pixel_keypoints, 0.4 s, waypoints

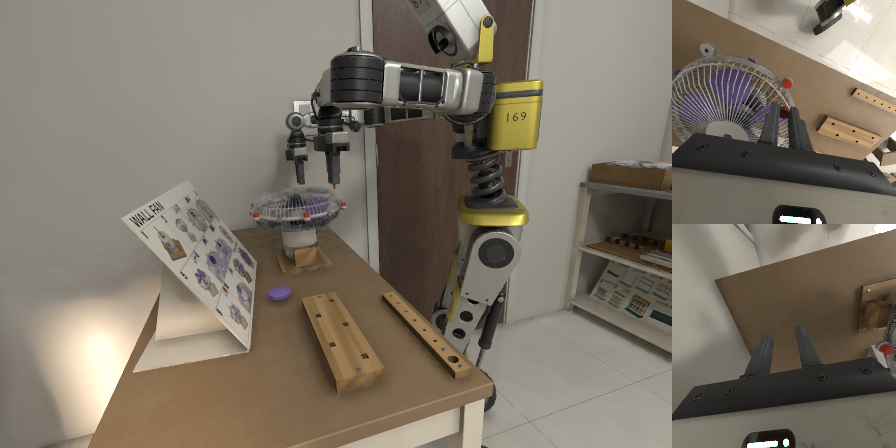R -130 -161 1214, 7 96 28, 29 25 -93, 32. L -5 -120 876, 6 96 27, 43 22 -87, 14. Base. Camera 371, -6 -96 -28

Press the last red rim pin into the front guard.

R461384500 L489366627494429632489428613 B500500500
